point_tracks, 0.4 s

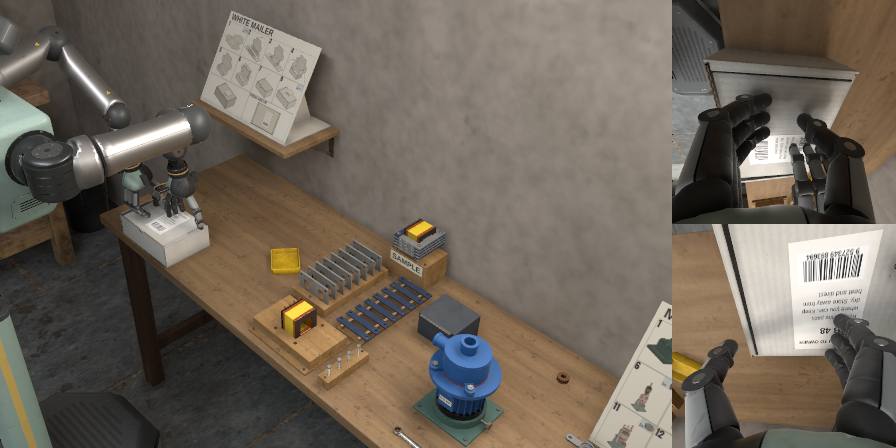R -449 -22 2192, 5 84 54, -71 -35 61, 110, tips 0 -65 145, 23 63 147, 0 63 146, -23 58 147. L -575 -55 2239, 17 77 61, 67 -55 50, 30, tips 0 24 145, 23 -22 146, 0 -24 146, -23 -24 147. Base. Camera 2160, 2 -81 -58
0: (179.4, 181.2, 2.128)
1: (198.8, 223.4, 2.152)
2: (173.7, 208.6, 2.232)
3: (0.000, -0.065, 0.145)
4: (0.023, 0.063, 0.147)
5: (0.000, 0.063, 0.146)
6: (-0.023, 0.058, 0.147)
10: (134.9, 173.5, 2.166)
11: (154.7, 200.9, 2.251)
12: (141.6, 209.6, 2.226)
13: (0.000, 0.024, 0.145)
14: (0.023, -0.022, 0.146)
15: (0.000, -0.024, 0.146)
16: (-0.023, -0.024, 0.147)
base: (0.000, 0.000, 0.000)

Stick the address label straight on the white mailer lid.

0: (171.0, 188.4, 2.104)
1: (190.8, 231.0, 2.127)
2: (165.1, 216.6, 2.206)
3: (0.000, -0.065, 0.144)
6: (-0.023, 0.072, 0.145)
10: (135.0, 174.0, 2.167)
11: (155.0, 201.4, 2.252)
12: (142.0, 210.2, 2.227)
13: (0.000, 0.025, 0.145)
14: (0.023, -0.024, 0.148)
16: (-0.023, -0.023, 0.147)
